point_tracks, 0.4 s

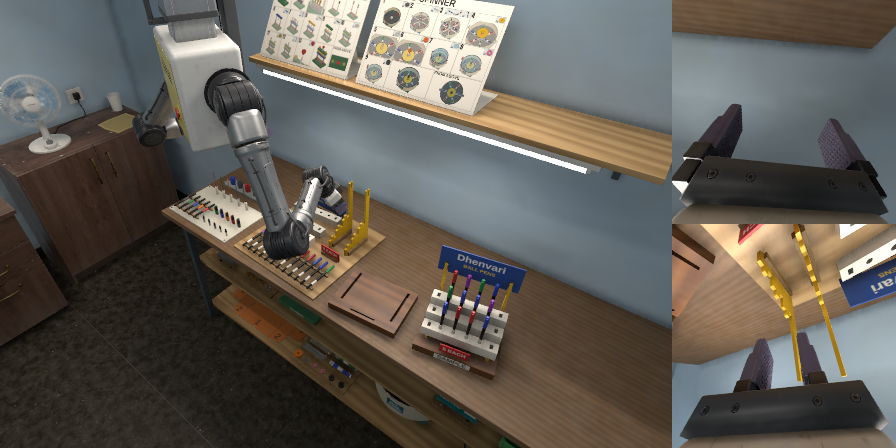R 11 -62 1561, 44 52 73, -48 -55 68, 32. L -323 -415 1885, 54 24 81, -66 -47 58, 94. Base. Camera 1171, -1 -78 -63
0: (322.7, 186.4, 1.473)
1: (341.5, 209.6, 1.543)
2: (334.4, 202.1, 1.579)
10: (241.3, 115.9, 1.788)
11: (253.8, 123.5, 1.918)
12: (268.5, 132.4, 1.852)
base: (0.000, 0.000, 0.000)

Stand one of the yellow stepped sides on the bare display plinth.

0: (322.7, 186.4, 1.473)
1: (341.5, 209.6, 1.543)
2: (334.4, 202.0, 1.579)
10: (241.4, 115.8, 1.789)
11: (253.8, 123.4, 1.919)
12: (268.6, 132.3, 1.852)
base: (-0.003, 0.006, 0.104)
